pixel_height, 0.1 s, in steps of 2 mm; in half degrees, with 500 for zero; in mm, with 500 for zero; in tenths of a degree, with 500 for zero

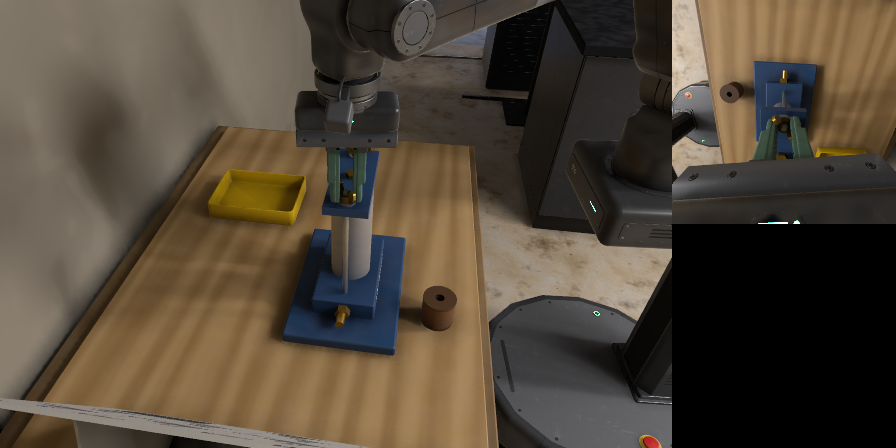R 12 369 528, 0 100 0, -100 0 2, 16. Base. Camera 1408, 0 62 78, 100 0 0

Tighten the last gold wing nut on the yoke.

R345189520499510501484 B500500500
